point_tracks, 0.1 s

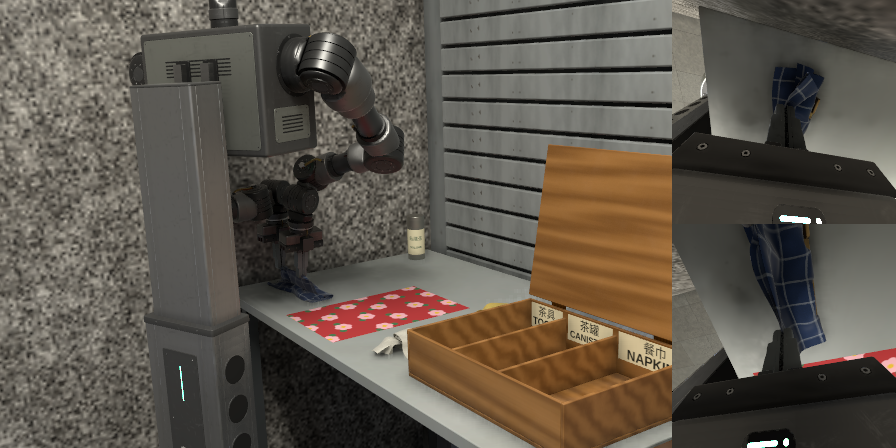R -95 131 2128, -1 95 33, 87 -15 46, 2. L -160 113 2242, 5 98 21, 87 -15 47, 2. Base. Camera 639, -6 -98 -21
0: (300.0, 229.8, 2.089)
1: (296.5, 272.0, 2.123)
2: (303.8, 270.6, 2.134)
10: (276.1, 221.7, 2.217)
11: (282.6, 261.9, 2.247)
12: (275.6, 263.2, 2.237)
base: (0.000, 0.000, 0.000)

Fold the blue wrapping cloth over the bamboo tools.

0: (305.8, 222.5, 2.094)
1: (302.7, 264.8, 2.128)
2: (309.2, 263.5, 2.138)
10: (281.7, 214.9, 2.222)
11: (287.6, 255.1, 2.253)
12: (281.4, 256.3, 2.243)
